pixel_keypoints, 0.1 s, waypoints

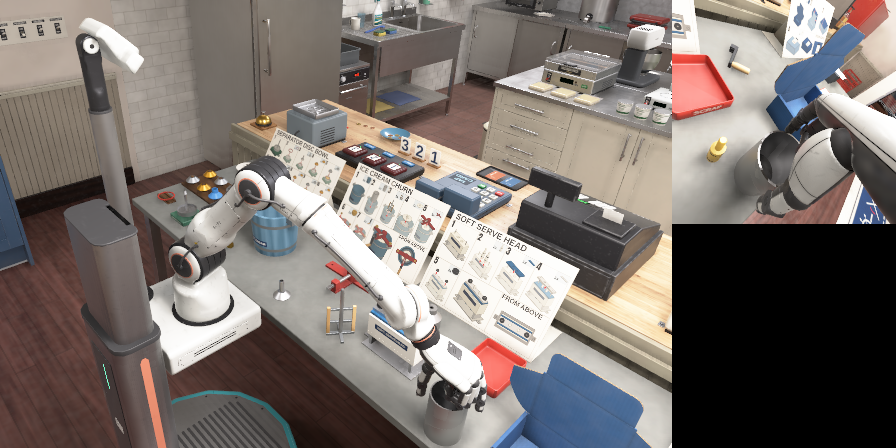R 271 410 1276, -4 85 53, 95 19 -23, 79, tips 21 -2 177, 21 135 178, 8 62 105, -14 57 94, -30 55 85. Base. Camera 1133, 4 -85 -53

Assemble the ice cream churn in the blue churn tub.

R621701500594748499633764500t500501500i500500500m500500501r500500500l499500501 B501500500
